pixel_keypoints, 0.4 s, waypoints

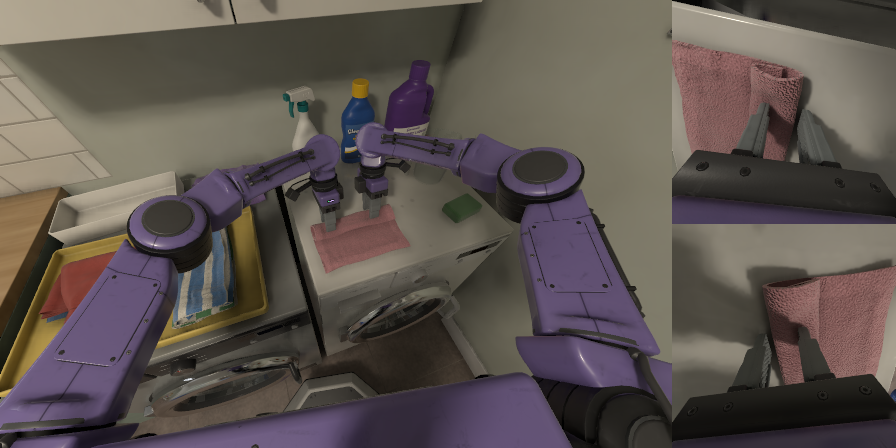R 104 -43 720, 6 75 66, 33 61 -72, 35. L -22 -5 693, 6 74 66, -33 -61 72, 36. Base. Head -8 52. Camera 565, 0 -61 -79

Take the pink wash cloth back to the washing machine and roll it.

R534426507531475496537486505 L487445506489492495494506505 B500500500
